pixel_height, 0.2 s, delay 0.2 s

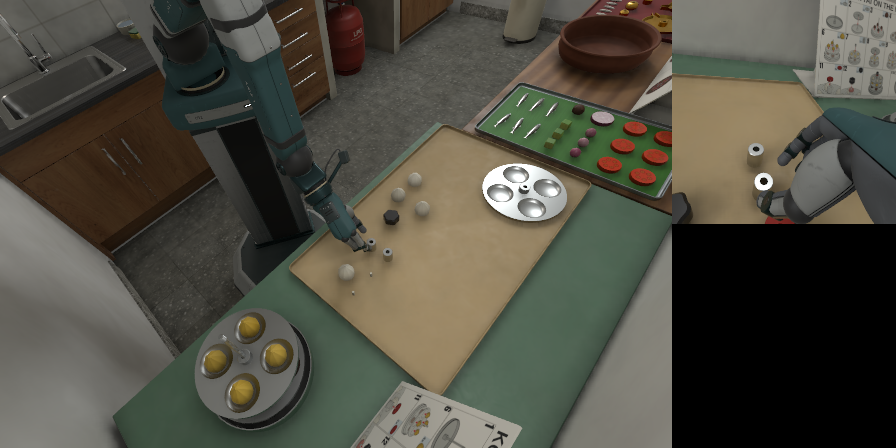R -27 652 448, 46 88 9, 18 0 -98, 21, tips 16 22 124, 15 72 125, 7 44 74. Camera 705, -11 79 60, 99 14 0

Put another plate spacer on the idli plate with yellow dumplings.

R369242029500498500501t500499500i500501500m500500499
